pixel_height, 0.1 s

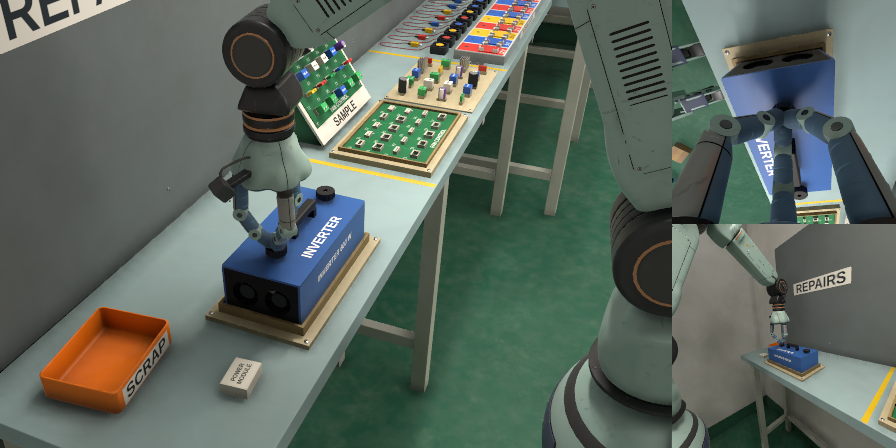R -76 504 742, 0 100 0, -46 0 89, 0, tips 0 -7 144, 5 3 144, -7 3 144. Base. Camera 613, 0 54 84, 100 0 0

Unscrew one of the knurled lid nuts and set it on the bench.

R275242101500439499500t500509496i488492492m513494492 B500500500
